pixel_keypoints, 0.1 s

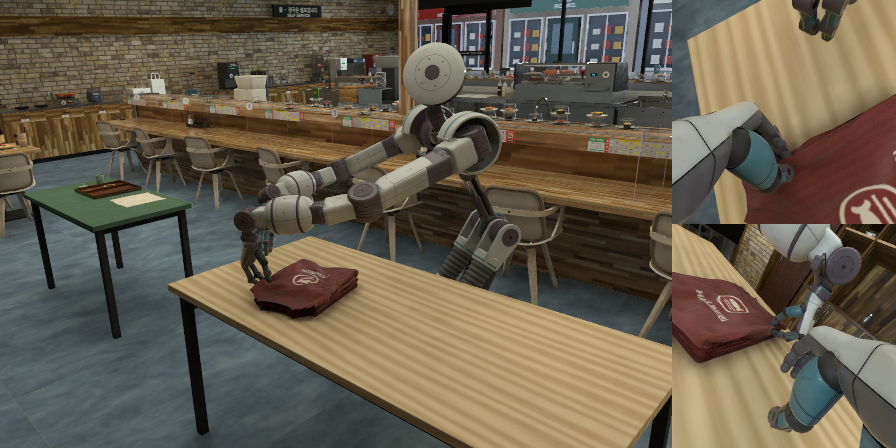R -290 109 2381, 0 100 10, -16 10 -98, 60, tips 22 17 153, 30 98 154, 6 98 154. L -267 214 2155, 56 82 -8, 64 -50 -58, 4, tips 22 -46 152, 29 -69 154, 6 -71 154. Base. Camera 909, -4 -95 -30

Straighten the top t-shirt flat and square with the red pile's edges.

R430495500433535502428539497t500500500i500500500m500500500 L412544500432580498428586501t500501501i500499500m500499500 B500500500
